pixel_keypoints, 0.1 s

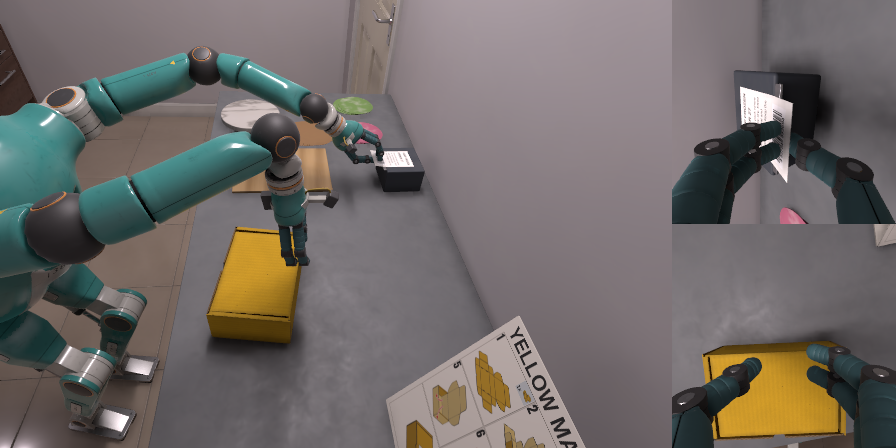R -66 44 756, 10 73 68, -5 68 -73, 41, tips 0 -30 145, 12 29 146, -12 29 146. L 111 -190 1152, 71 43 56, -69 57 44, 1, tips 0 8 145, 12 -10 146, -12 -10 147. Base. Camera 1537, 8 -72 -69

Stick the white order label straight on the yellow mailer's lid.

R453460500466515503462554497t500500500i500500500m500500500 L508365501536402499539398502t500494498i500505498m500506498
